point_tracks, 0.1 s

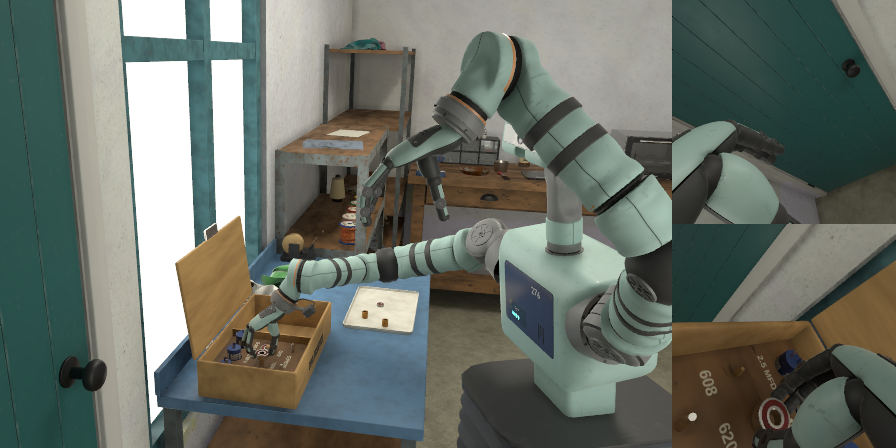R -172 298 1360, -3 96 28, -96 5 -26, 25, tips 12 20 104, 17 58 105, 3 57 105. L 85 -12 720, -3 96 29, 98 -3 19, 81, tips 13 10 103, 18 -89 104, 3 -90 105. Base. Camera 758, 3 -96 -28
0: (260.6, 303.6, 1.327)
1: (270.5, 350.1, 1.366)
2: (251.3, 352.1, 1.355)
3: (0.012, 0.020, 0.104)
4: (0.017, 0.058, 0.105)
5: (0.003, 0.057, 0.105)
10: (410.6, 114.7, 0.686)
11: (442.9, 212.5, 0.729)
12: (364.3, 214.3, 0.711)
13: (0.013, 0.010, 0.103)
14: (0.018, -0.089, 0.104)
15: (0.003, -0.090, 0.105)
base: (0.000, 0.000, 0.000)

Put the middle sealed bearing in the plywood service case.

0: (260.3, 305.1, 1.327)
1: (266.9, 351.9, 1.365)
2: (253.9, 353.2, 1.357)
3: (0.013, 0.036, 0.100)
4: (0.017, 0.047, 0.102)
5: (0.003, 0.052, 0.103)
10: (410.7, 114.7, 0.686)
11: (443.0, 212.4, 0.729)
12: (364.4, 214.3, 0.711)
